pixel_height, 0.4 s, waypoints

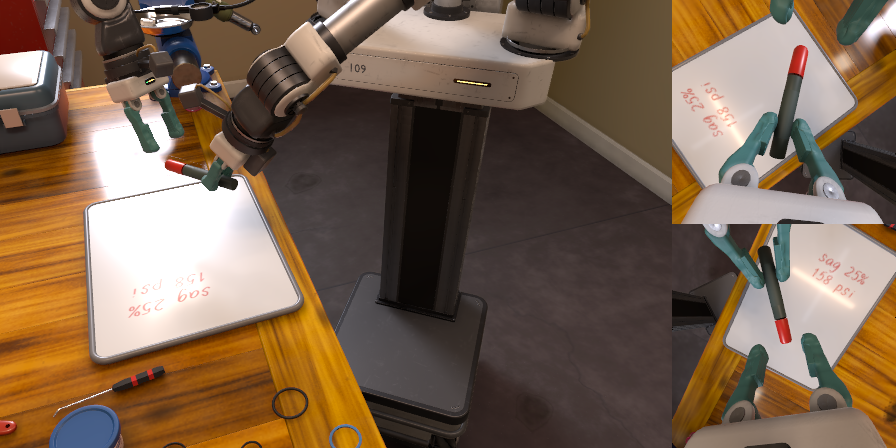R -253 392 715, 29 94 -20, -45 -5 -89, 38. L -170 432 670, -53 82 22, 45 5 89, 15. Camera 556, 0 61 79, 100 0 0

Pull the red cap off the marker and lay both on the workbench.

R174160125500501501500 L217175124500500500496
